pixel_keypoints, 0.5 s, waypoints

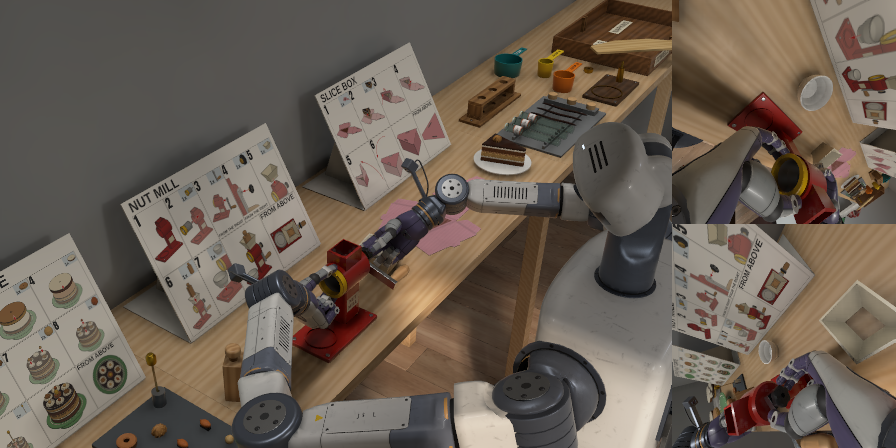R 62 59 1707, -57 44 -69, -54 43 73, 34, tips 15 22 125, 24 71 126, 7 71 125, -10 40 66, -21 39 59. L -13 115 1621, 58 -43 69, 8 -81 -58, 54, tips 13 -12 124, 24 -80 125, 6 -81 126, -10 -43 56, -22 -42 51. Base. Camera 1956, 1 -84 -55

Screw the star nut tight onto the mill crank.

R562502500539549506520535495t500500500i500500500m499500500r500500499l501500499 L453636501484570514502607488t505466493i498516498m500518496r500500500l501500501 B500500500
